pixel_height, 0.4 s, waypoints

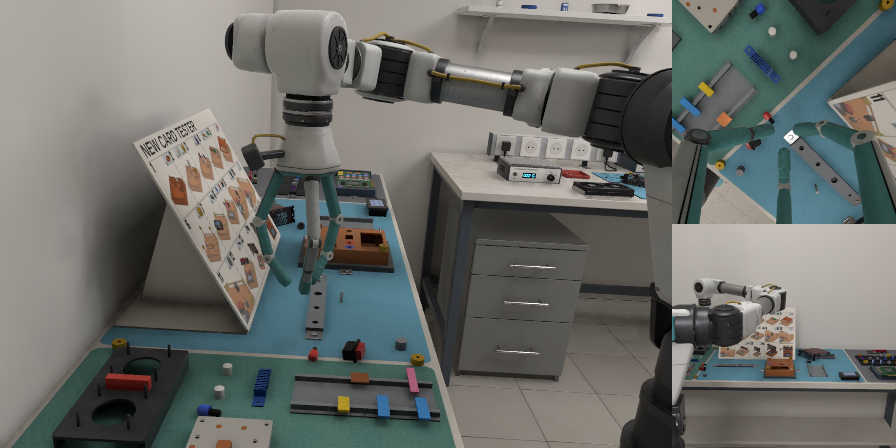R -29 293 664, 0 100 0, -26 0 96, 26, tips 0 -19 199, 17 9 200, -16 10 199. Base. Camera 398, 2 31 95, 100 -6 0

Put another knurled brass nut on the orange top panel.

R323278110500447500501t500501500i500499500m501500500 B500499500
